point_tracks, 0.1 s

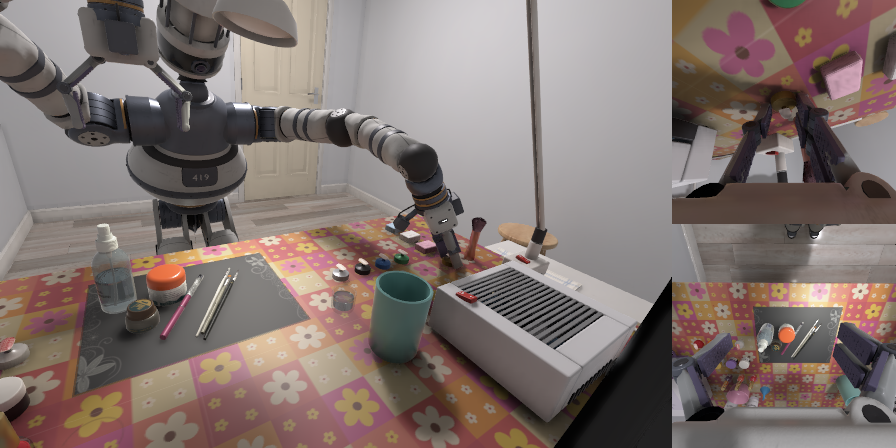R -304 -144 478, -9 92 39, 85 -14 51, 120. L 249 65 677, 44 76 48, -5 -51 86, 31. Camera 1076, 9 -92 -39
0: (120.4, 37.1, 0.431)
1: (75.8, 127.0, 0.442)
2: (184.9, 128.6, 0.514)
10: (434.9, 209.7, 0.620)
11: (447.0, 246.5, 0.699)
12: (455.7, 260.5, 0.655)

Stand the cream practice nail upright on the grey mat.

10: (435.7, 201.6, 0.612)
11: (448.6, 240.6, 0.688)
12: (456.3, 252.8, 0.649)
